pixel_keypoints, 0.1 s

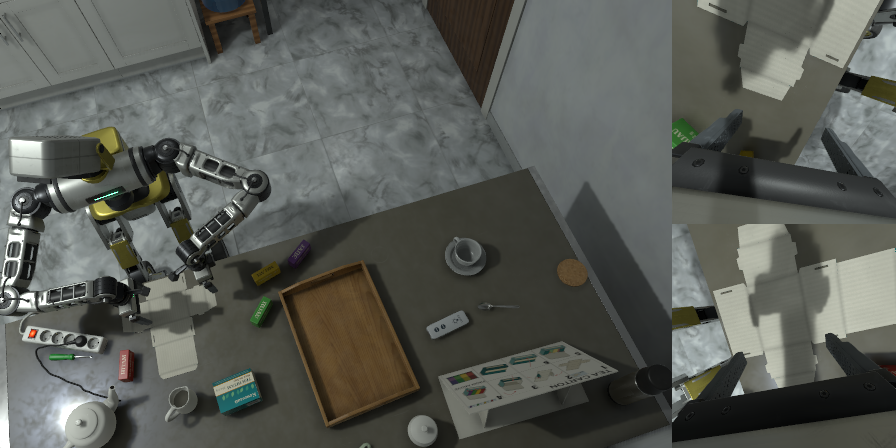R -625 266 1791, 25 37 90, 28 86 -43, 110. L -427 169 1831, 7 41 91, -40 -83 40, 110. Base. Camera 1784, -4 -44 -90

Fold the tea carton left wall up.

R290608509310603503313640513 L363559508370559503377594512 B500500500
